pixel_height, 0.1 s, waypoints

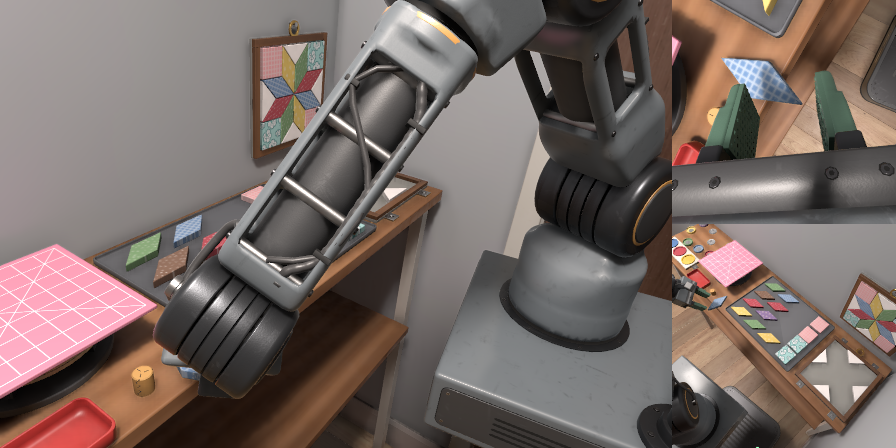R -88 348 373, -17 72 67, 98 15 9, 46. Camera 409, 4 47 88, 100 -7 0

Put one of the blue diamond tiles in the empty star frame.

R219339061475539516500
